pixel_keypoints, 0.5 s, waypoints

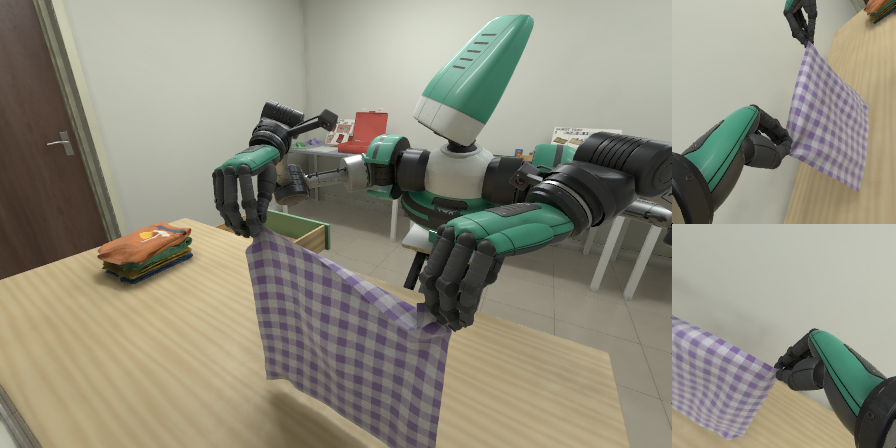R -120 5 449, 4 100 -4, -43 -1 -90, 0, tips 14 43 124, 21 52 126, 4 49 126, -13 47 122, -27 49 110. L 119 90 331, -31 94 17, 95 28 16, 0, tips 16 -49 120, 21 -56 125, 4 -55 125, -13 -51 121, -27 -53 109. Base. Camera 1286, -1 -92 -38

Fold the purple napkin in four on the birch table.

R408412491413536482403536481t502515494i499489496m500496498r500500500l500500500 L645517486609681471592674471t501492497i499510496m500504498r500500500l500500500 B500500500
